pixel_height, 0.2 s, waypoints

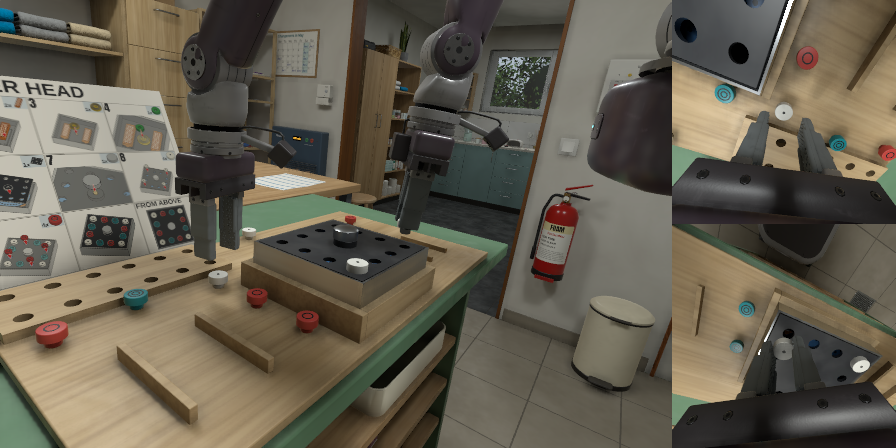R 118 139 535, -10 100 0, -2 0 -100, 23. L -143 186 485, 0 100 1, -42 1 -91, 37. Base. Camera 262, 3 28 96, 100 -9 0

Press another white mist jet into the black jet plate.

R408224113499500500489 L217243075 B500500500
